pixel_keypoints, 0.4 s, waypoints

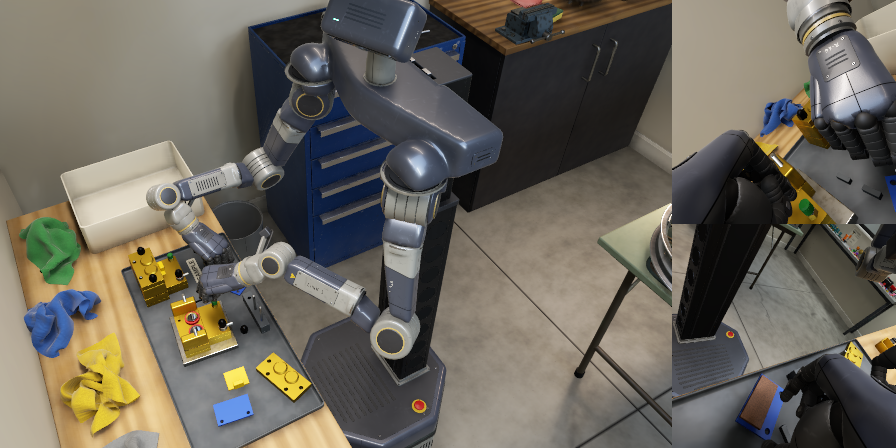R -309 106 1597, 0 71 70, 91 30 -30, 28, tips 15 17 125, 15 76 126, 6 44 74, -10 40 66, -21 39 60. L -300 170 1483, -30 61 73, 95 22 21, 0, tips 21 -44 80, 17 -47 124, 6 -44 75, -10 -40 66, -22 -39 60. Base. Camera 1272, 0 -71 -71

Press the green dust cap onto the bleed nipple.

R376511500375555500388563501t500500500i500499500m500499499r500500500l500500500 L387569509382610509373607508t500500500i500499500m500500500r500500500l500500500 B500500500
